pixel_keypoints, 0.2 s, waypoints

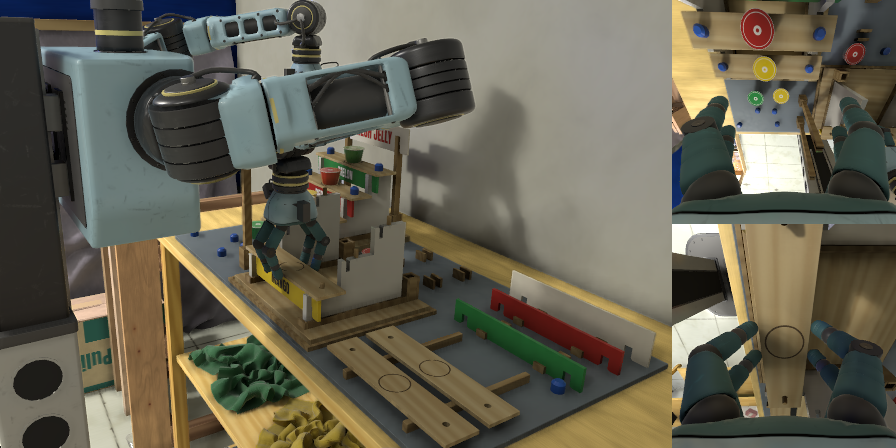R -76 69 1029, -2 95 32, 84 -16 52, 54, tips 18 -35 131, 19 36 131, -19 36 131, -19 -34 131. L -64 -202 1268, -3 95 31, 55 28 -79, 112, tips 19 66 131, 19 -66 131, -19 -66 131, -19 66 131. Base. Camera 477, 3 -95 -31

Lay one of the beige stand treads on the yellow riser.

R454449497432558493476544500t500493500i500507500m500506500r500493500 L470269500485363500454349500 B500499500
